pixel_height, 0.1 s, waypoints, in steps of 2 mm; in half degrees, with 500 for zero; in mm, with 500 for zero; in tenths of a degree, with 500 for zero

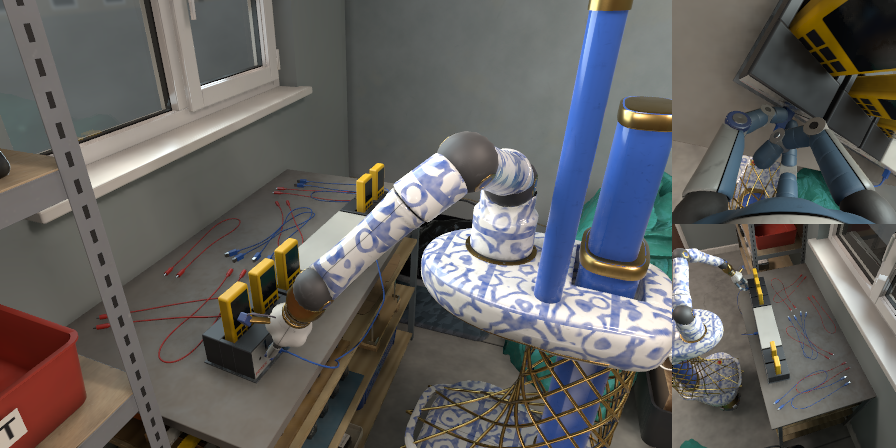R -153 683 755, -40 83 38, 38 -23 90, 14, tips 0 -4 142, -18 -10 95, -12 18 150. Base. Camera 1501, -2 47 88, 100 4 0

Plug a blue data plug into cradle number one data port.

R274345408500500499494t500489498i500500500m497502500 B500500500
